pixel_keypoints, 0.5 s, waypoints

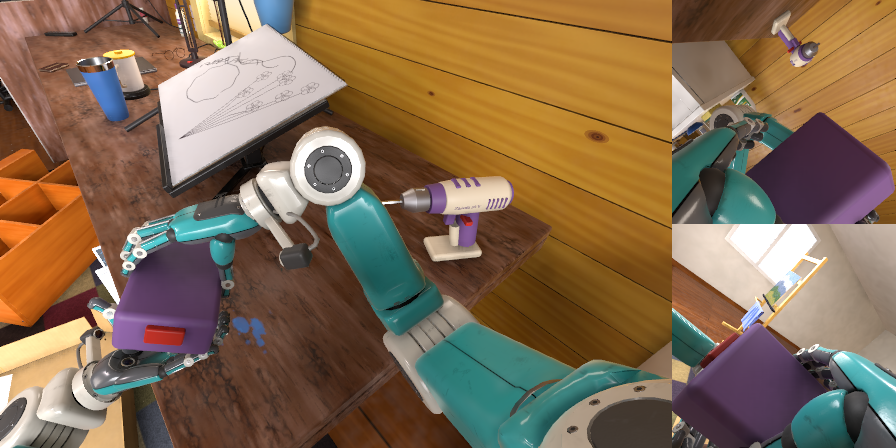R -133 52 301, -39 84 39, -91 -27 -33, 63, tips 9 -2 82, 14 77 76, 3 78 76, -8 80 73, -19 77 61. L -163 75 323, 32 -92 -24, -90 -22 -37, 63, tips 10 25 70, 14 -88 70, 3 -88 71, -8 -88 68, -21 -83 55. Head -38 41. Camera 457, 0 -75 -66

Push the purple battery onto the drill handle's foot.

R385402497393597493306570503t500536497i499479504m501490502r501498501l500501499 L309752473t499500500i500500500m500500500r500501501l500500500
